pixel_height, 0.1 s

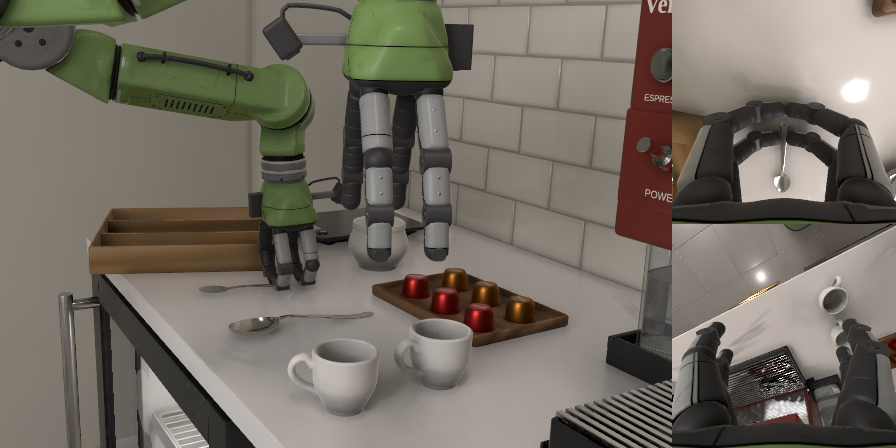R 41 128 558, 0 100 0, -10 0 99, 126, tips 18 -74 147, 18 74 147, -18 74 147, -18 -74 147. L -56 341 1030, 5 100 2, 34 0 -94, 0, tips 18 8 130, 18 -6 130, -18 -10 131, -18 10 131. Camera 340, 1 24 97, 100 -2 0

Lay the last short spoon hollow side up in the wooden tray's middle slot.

R388213212 L288272018500500500500t500500499i500502499m500504498r500496498
